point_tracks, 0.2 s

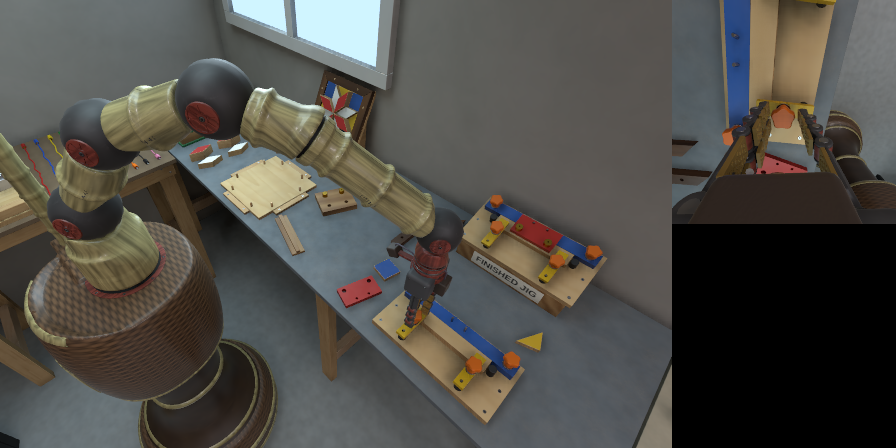R 185 206 822, 1 70 71, -62 56 -54, 39. Base. Camera 820, -1 -70 -71
0: (423.2, 281.6, 0.736)
1: (420.9, 303.0, 0.838)
2: (408.2, 320.9, 0.806)
base: (0.000, 0.000, 0.000)

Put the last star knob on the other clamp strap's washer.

0: (423.1, 281.3, 0.737)
1: (415.3, 300.9, 0.843)
2: (414.2, 323.1, 0.802)
